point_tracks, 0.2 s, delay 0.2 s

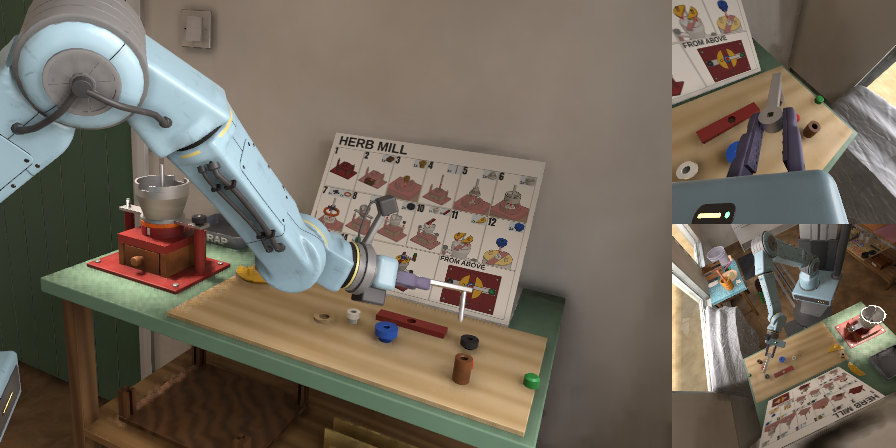R 116 83 767, 87 24 42, 45 -8 -89, 23. Base. Camera 429, 7 -95 -30
0: (343.7, 263.6, 0.717)
1: (409.3, 281.6, 0.786)
2: (427.0, 282.1, 0.748)
base: (0.000, 0.000, 0.000)

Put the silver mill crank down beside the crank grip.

0: (335.1, 262.2, 0.691)
1: (407.1, 279.9, 0.753)
2: (415.6, 273.1, 0.739)
